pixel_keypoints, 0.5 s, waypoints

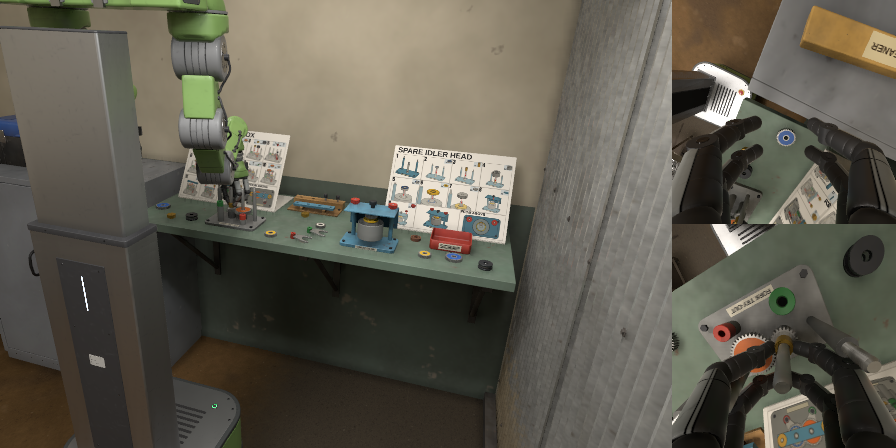R -355 -82 1656, -4 93 36, -75 -27 61, 15, tips 18 -15 146, 18 16 146, -18 6 142, -18 -7 142. L -734 -215 1668, -4 93 37, -15 -38 92, 50, tips 18 33 146, 18 -33 146, -18 -32 146, -18 33 146. Base. Camera 626, 4 -93 -37

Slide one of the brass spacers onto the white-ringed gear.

R399417500404469499396464502t500496500i500503500m500504501r500496501 L292359500298404503293414497t500500500i500500500m500500500r500500500 B500500500
